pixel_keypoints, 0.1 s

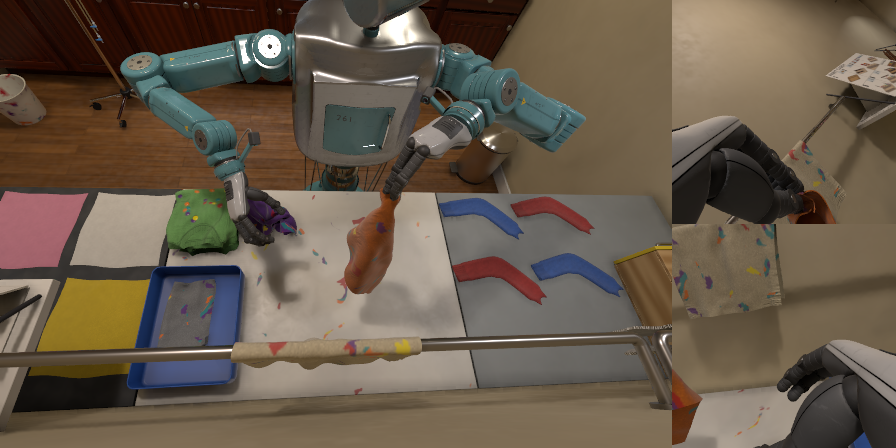R -141 1 678, 68 50 53, -27 85 -45, 60, tips 15 9 124, 21 84 125, 4 85 125. L 92 -56 483, -50 75 43, 46 -19 87, 0, tips 13 -37 125, 21 -49 125, 6 -49 126. Base. Camera 905, 9 -45 -89

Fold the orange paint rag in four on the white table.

R391456500444476502430524498t500500500i500500500m500500500 L604347500t506463481i497524487m499513493 B500500500
